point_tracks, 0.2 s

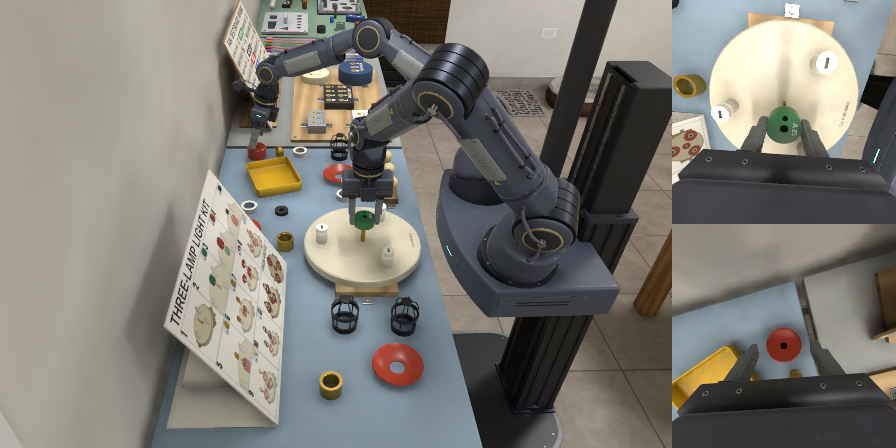R -240 -261 1621, -27 74 62, 15 -60 78, 74. L 66 -13 1240, -2 79 61, 100 0 4, 46. Base. Camera 854, 2 -79 -61
0: (263.3, 102.2, 1.547)
1: (251.5, 144.5, 1.584)
2: (259.7, 129.7, 1.658)
10: (366.7, 173.3, 1.167)
11: (377.9, 217.3, 1.241)
12: (349.3, 217.4, 1.239)
base: (0.000, 0.000, 0.000)

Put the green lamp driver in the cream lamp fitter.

0: (263.4, 102.2, 1.547)
1: (251.6, 144.5, 1.584)
2: (259.7, 129.7, 1.658)
10: (366.3, 177.0, 1.173)
11: (375.1, 220.6, 1.247)
12: (351.4, 220.6, 1.245)
